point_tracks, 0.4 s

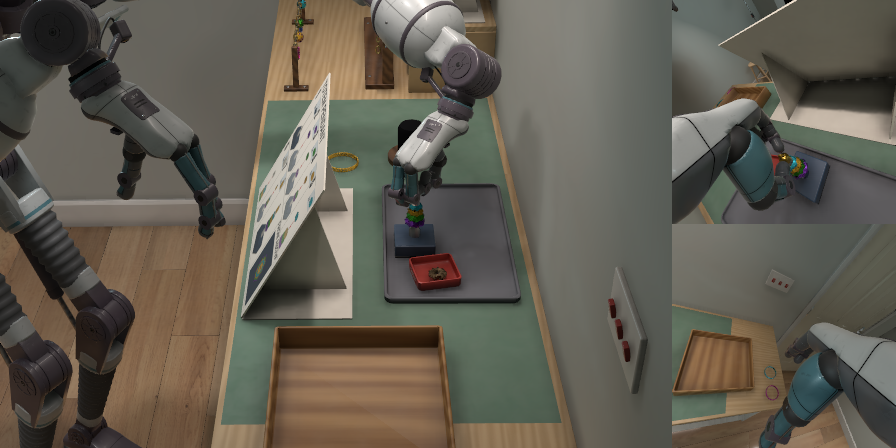R -217 -28 1349, 2 83 56, 85 28 -44, 119, tips 21 -14 152, 30 130 154, 6 130 155. L 149 -44 1906, 2 81 59, 68 -44 59, 7, tips 24 -39 133, 26 -78 135, 9 -54 91. Base. Camera 1150, -2 -83 -56
0: (156.4, 119.6, 1.282)
1: (126.0, 187.4, 1.380)
2: (210.2, 216.5, 1.318)
3: (0.021, -0.014, 0.152)
4: (0.030, 0.130, 0.154)
5: (0.006, 0.130, 0.155)
10: (418.2, 142.5, 1.836)
11: (421.3, 195.7, 1.914)
12: (412.1, 202.0, 1.898)
13: (0.024, -0.039, 0.133)
14: (0.026, -0.078, 0.135)
15: (0.009, -0.054, 0.091)
base: (0.000, 0.000, 0.000)

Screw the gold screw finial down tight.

0: (156.2, 119.6, 1.281)
1: (125.8, 187.5, 1.379)
2: (210.0, 216.6, 1.318)
10: (419.1, 140.0, 1.839)
11: (417.1, 193.4, 1.917)
12: (417.9, 201.2, 1.895)
14: (0.026, -0.077, 0.135)
15: (0.008, -0.054, 0.092)
